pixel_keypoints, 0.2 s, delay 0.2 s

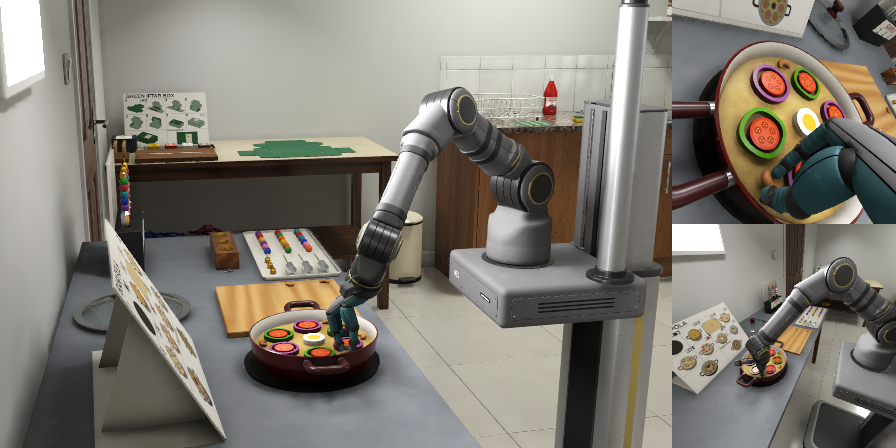R 19 219 1439, 14 99 9, -65 2 76, 5, tips 12 26 104, 13 50 106, 5 37 60. Base. Camera 1424, 0 -97 -24

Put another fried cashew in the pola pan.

R500585500513684501506682499m500500500 B500500500
